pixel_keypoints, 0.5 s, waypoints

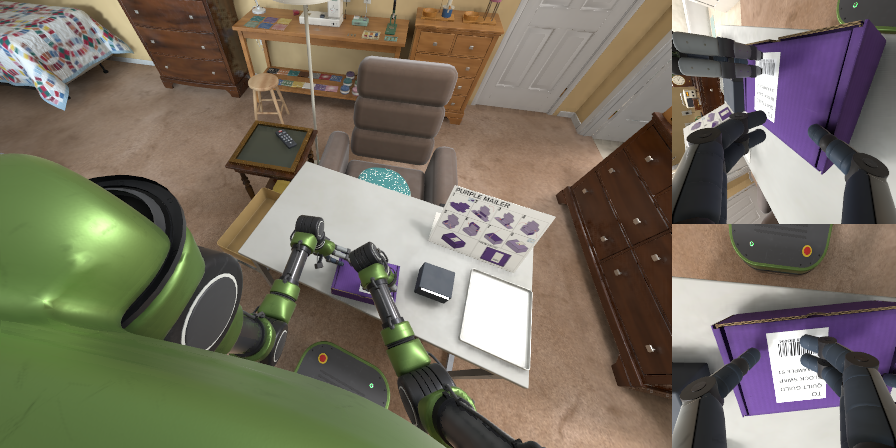R 145 233 887, -4 53 85, -97 -24 11, 44, tips 0 -35 146, 12 26 147, -12 25 146. L 39 144 926, 74 51 43, -62 27 74, 46, tips 0 36 146, 12 -27 147, -12 -27 147. Base. Camera 1690, 0 -54 -84

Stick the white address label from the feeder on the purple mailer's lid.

R565575450559596458545589452t500506500i500502500m500503500 L474529450491554468505551460t500501500i500499500m500499500 B500500500
